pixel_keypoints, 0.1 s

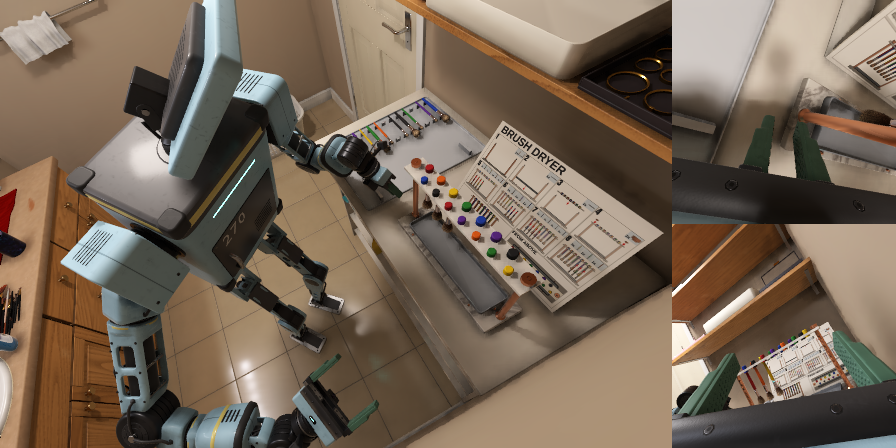R 34 311 621, 67 -70 -26, 66 71 -25, 99. L 190 -101 1014, 69 48 54, 42 34 -84, 22. Base. Camera 906, -20 -53 -82

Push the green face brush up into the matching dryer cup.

R477785500 L536395536558434543548432539 B500500500
